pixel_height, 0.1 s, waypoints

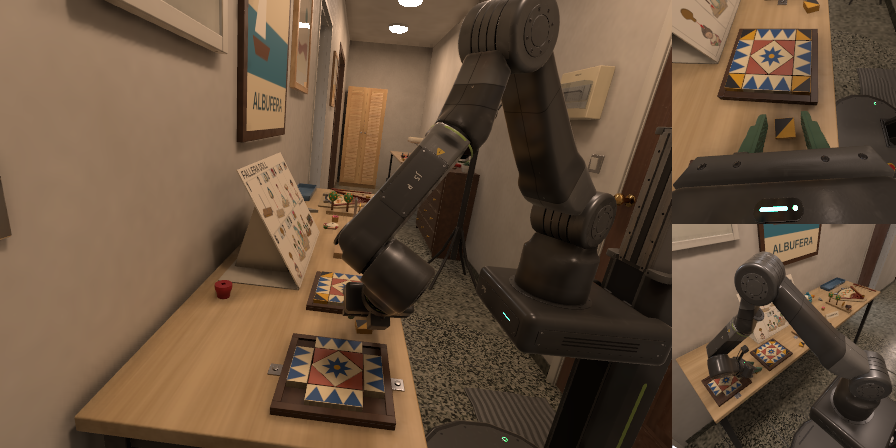R 90 351 583, -6 69 72, 100 0 8, 45. Camera 389, 3 29 96, 100 -9 0

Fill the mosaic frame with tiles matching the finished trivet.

R364317026500500500500
